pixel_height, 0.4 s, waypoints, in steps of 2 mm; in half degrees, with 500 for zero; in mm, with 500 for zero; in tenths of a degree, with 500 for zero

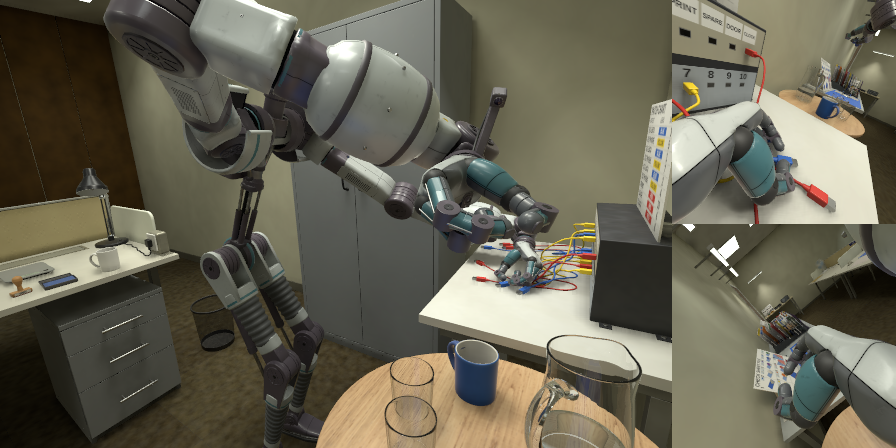R 164 94 288, 34 35 -88, -93 0 -36, 7, tips 24 39 133, 26 78 135, 9 54 93. L 493 459 944, -73 62 -27, -27 10 96, 7, tips 24 -38 133, 26 -78 135, 8 -55 93. Base. Camera 1251, -2 24 97, 100 7 0

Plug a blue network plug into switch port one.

R522234579500500500501t500500500i500500500m500500499 L503284394500501500493t500495500i501506500m500500500 B500500500
